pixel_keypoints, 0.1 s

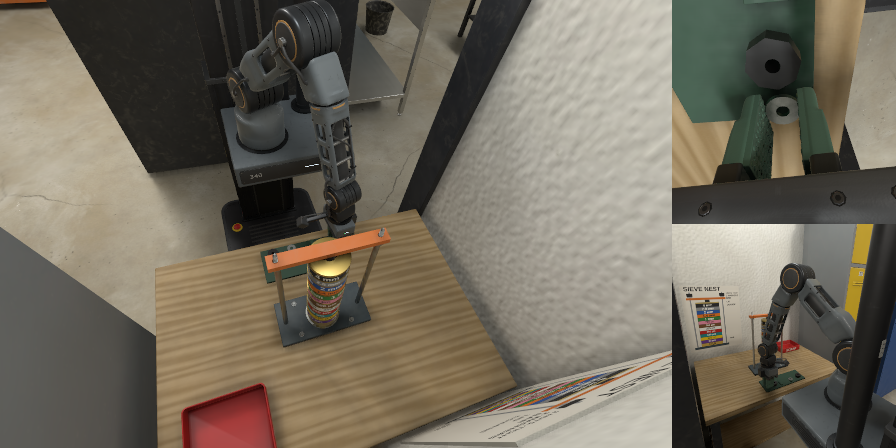R 1 34 918, -8 56 82, -40 -77 49, 21. Base. Camera 807, 8 -57 -82

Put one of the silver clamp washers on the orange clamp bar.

R504467465502510475499502464 B500500500
